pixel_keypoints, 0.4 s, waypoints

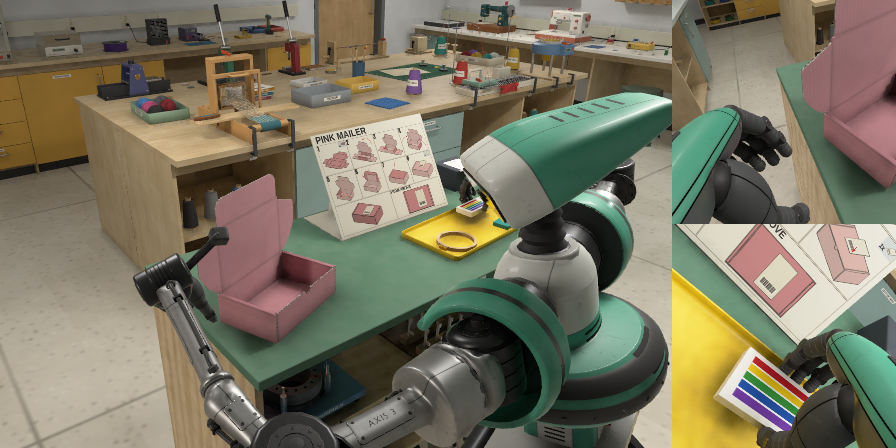R 414 -58 1732, 3 89 45, -71 -29 64, 51, tips 16 16 124, 21 82 126, 4 82 125, -13 81 121, -28 79 109. L -234 144 1018, 32 62 72, 65 41 -64, 46, tips 14 -17 125, 21 -77 125, 3 -78 126, -13 -78 121, -28 -80 109. Base. Camera 734, 0 -90 -43

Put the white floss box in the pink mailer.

R640406496646467498629459493t499515497i500492500m500495500r500498500l500500500 L330564500375634502358609499t500500500i500500500m500500500r500500500l500500500 B500500500
